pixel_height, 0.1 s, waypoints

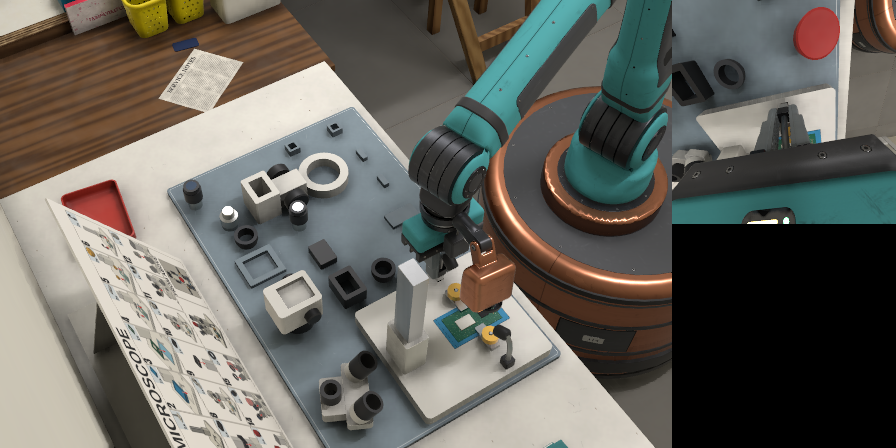R 135 1124 749, 2 100 -4, 86 0 51, 15. Camera 1183, -1 80 59, 100 2 0

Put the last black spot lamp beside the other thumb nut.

R438266056500500500485
